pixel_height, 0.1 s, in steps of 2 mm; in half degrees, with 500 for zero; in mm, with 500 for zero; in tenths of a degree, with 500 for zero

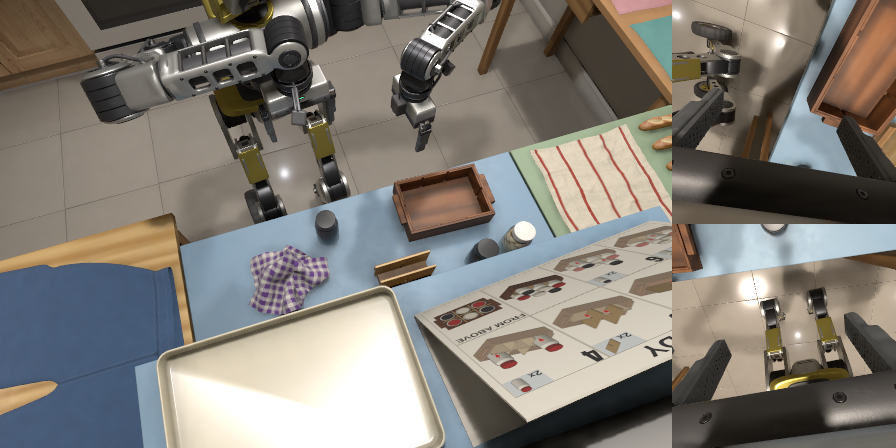R -96 715 516, 0 100 0, -93 0 -38, 110. L 133 847 599, 0 100 0, 38 0 -92, 110. Base. Camera 1849, -4 92 39, 100 4 0

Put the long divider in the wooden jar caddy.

R300124567 L407125501 B556498478
